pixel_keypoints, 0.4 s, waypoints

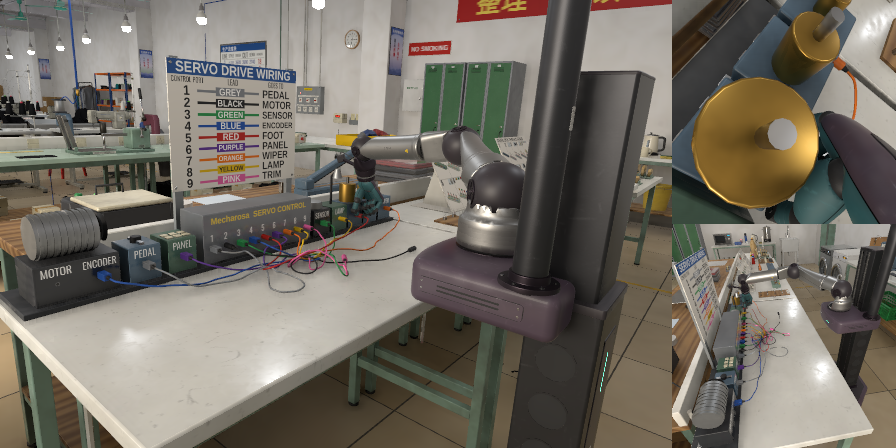R 77 -17 1543, -32 95 -2, 61 22 76, 10, tips 17 28 106, 23 63 108, 6 45 63, -10 43 56, -22 41 51. Base. Camera 403, 4 -97 -25

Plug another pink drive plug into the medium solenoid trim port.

R535435498520484495527489500t500500500i495502500m500500510r500496508l501498506 B500500500
